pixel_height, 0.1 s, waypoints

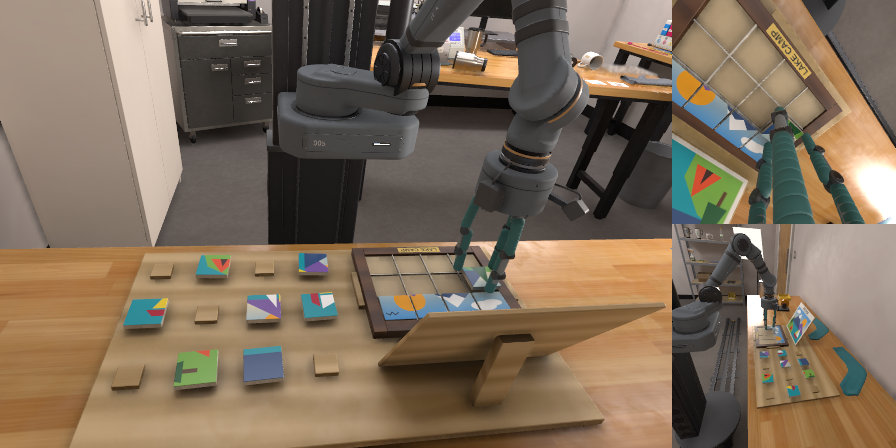R 284 433 530, -1 100 0, -14 0 99, 59. Base. Camera 483, 5 56 83, 100 -8 0

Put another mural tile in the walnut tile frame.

R479271045500499500489 B500500500
